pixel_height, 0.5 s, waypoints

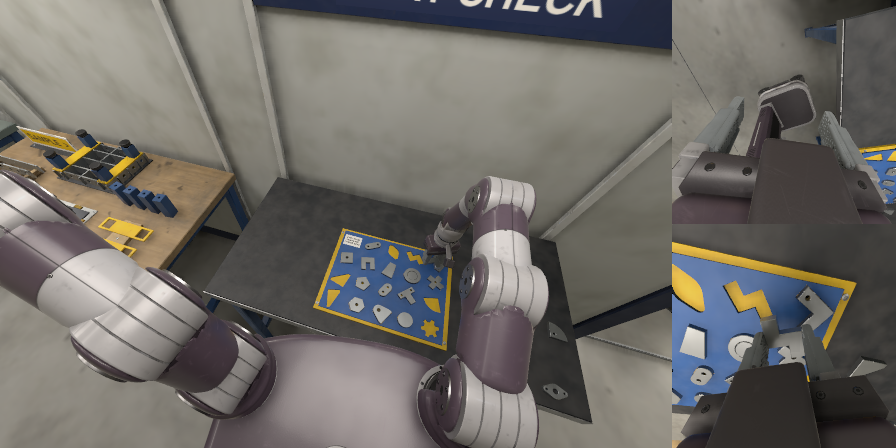R 336 813 452, 0 100 0, 100 0 7, 44. L -427 684 210, 0 100 0, 65 0 76, 94. Base. Camera 878, 0 80 60, 100 0 0

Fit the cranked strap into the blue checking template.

R416248061501483500491 L166318194500500500500 B500500500
